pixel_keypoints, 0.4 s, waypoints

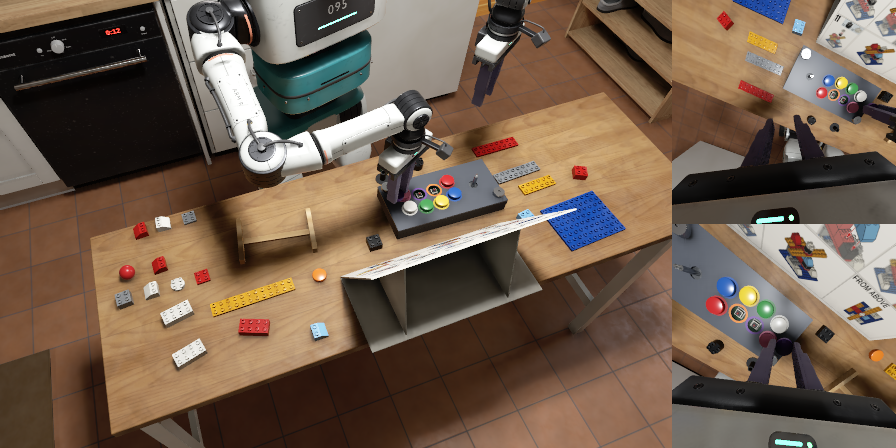R 146 -75 1190, -1 56 83, -67 61 -42, 31. L 342 -301 1176, 0 56 83, -61 66 -44, 37. Base. Camera 1046, -1 -55 -83

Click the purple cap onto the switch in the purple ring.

R592390527586436520583445530 L658242500639316500650296500 B500500500
